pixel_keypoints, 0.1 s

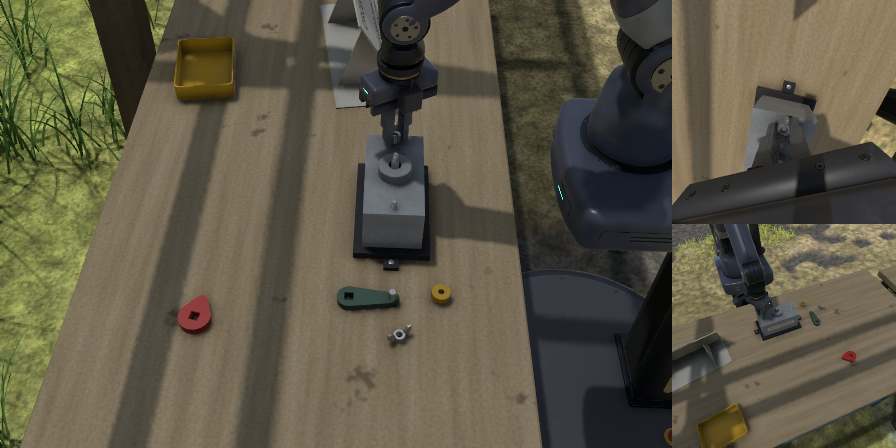R 95 -145 1260, 0 66 75, 90 -34 29, 16. Base. Camera 958, -1 -66 -75

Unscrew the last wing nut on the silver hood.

R562273500554368499561358500 B500500500
